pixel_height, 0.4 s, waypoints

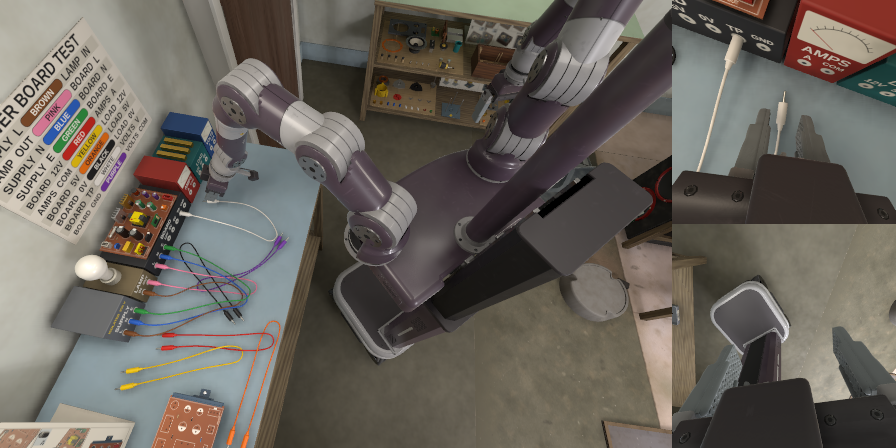R 479 646 683, 0 100 0, 97 0 24, 94. L -350 809 499, -50 87 1, 2 0 100, 29. Base. Camera 872, 3 90 44, 100 -4 0

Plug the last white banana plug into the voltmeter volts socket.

L210192059500500500494 B500500500
